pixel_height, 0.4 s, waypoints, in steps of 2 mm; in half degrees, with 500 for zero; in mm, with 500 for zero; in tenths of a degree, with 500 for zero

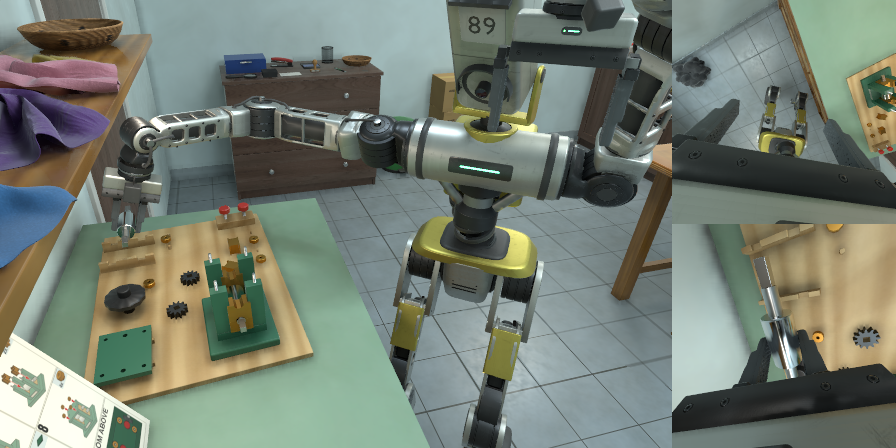R -457 523 872, -31 95 -11, 89 33 31, 36. L 246 181 522, 0 100 0, -91 0 40, 110. Base. Camera 1486, 0 51 86, 100 0 0

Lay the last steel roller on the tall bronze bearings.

R162219510497500509490 L548126653500500500500 B500500500
